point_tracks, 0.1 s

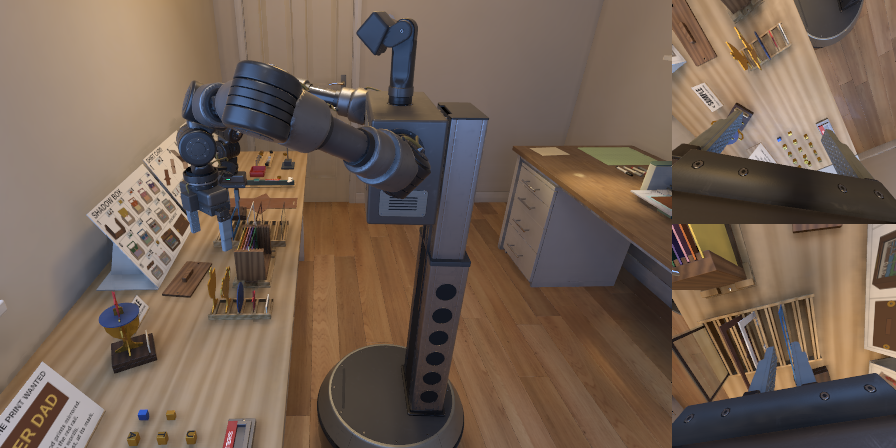R -374 -71 1502, 0 88 47, -100 1 -3, 22. L -278 26 915, -1 89 46, 76 31 -58, 110. Base. Camera 793, 1 -88 -47
0: (228.0, 172.4, 1.446)
1: (237.8, 203.4, 1.503)
2: (226.2, 203.6, 1.501)
10: (201.7, 184.2, 0.859)
11: (227.3, 244.5, 0.878)
12: (193.2, 225.4, 0.953)
base: (0.000, 0.000, 0.000)

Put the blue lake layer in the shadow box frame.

0: (227.8, 173.1, 1.454)
1: (237.4, 203.9, 1.511)
2: (225.9, 204.0, 1.510)
